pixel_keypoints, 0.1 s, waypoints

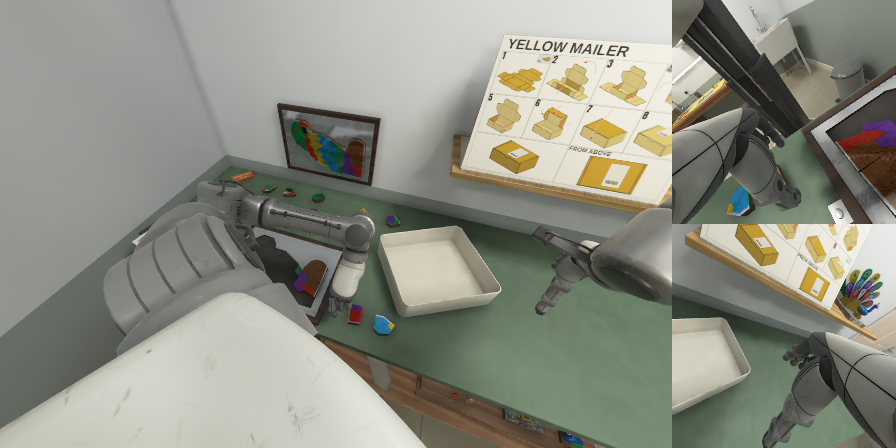R 405 115 457, 0 68 73, 77 -47 44, 104, tips 9 -10 133, 25 112 135, 7 113 135, -11 113 131. L 10 218 698, -1 68 74, 33 -69 64, 44, tips 12 -9 134, 16 -92 136, 7 -47 80, -11 -44 71. Base. Head 50 47. Camera 719, 0 -68 -73

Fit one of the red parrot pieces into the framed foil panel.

R763531499699620499724562499 L519594487517611486515640491t500500500i500500500m500500500r500500500 B499501500 E498501
